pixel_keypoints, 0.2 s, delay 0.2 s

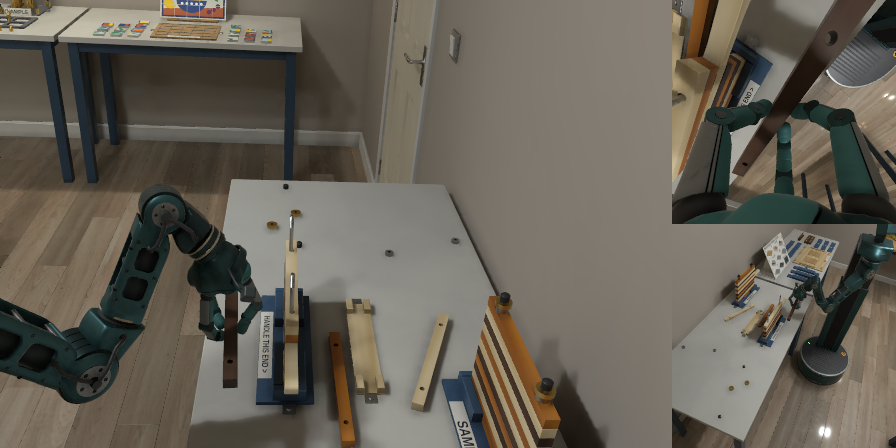R -184 172 1076, 1 87 50, -99 7 -11, 22, tips 0 -25 153, 15 8 150, -14 8 150. Base. Camera 864, 6 -86 -50

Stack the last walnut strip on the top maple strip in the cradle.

R407463529422553527406556529t500518492i495490496m507489495 B500500500
